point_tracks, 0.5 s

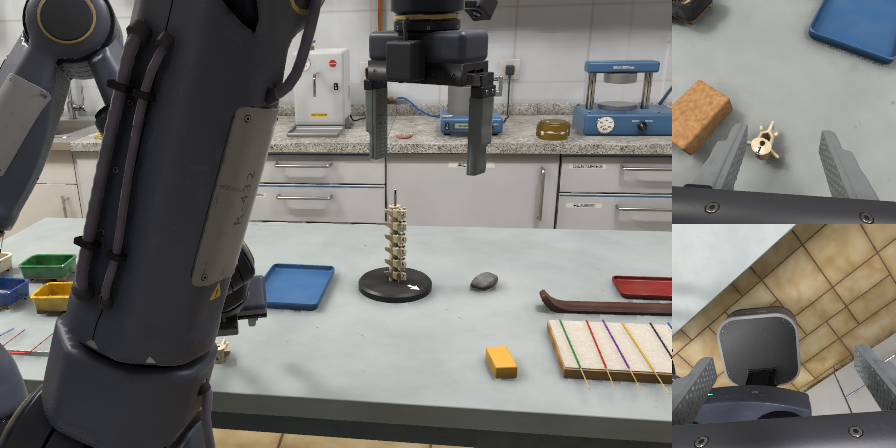R 91 -72 650, 3 95 32, 74 20 -65, 110. L -159 142 943, -9 41 90, 99 -7 14, 57. Camera 506, -3 -95 -32
0: (425.8, 30.6, 0.612)
1: (374.3, 145.5, 0.693)
2: (479.6, 161.5, 0.608)
10: (222.2, 293.5, 0.835)
11: (253.6, 316.5, 0.948)
12: (201.2, 321.4, 0.938)

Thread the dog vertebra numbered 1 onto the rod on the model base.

0: (425.7, 30.6, 0.612)
1: (374.3, 145.6, 0.693)
2: (479.6, 161.5, 0.608)
10: (182.4, 308.1, 0.831)
11: (235.4, 332.7, 0.934)
12: (185.4, 330.2, 0.945)
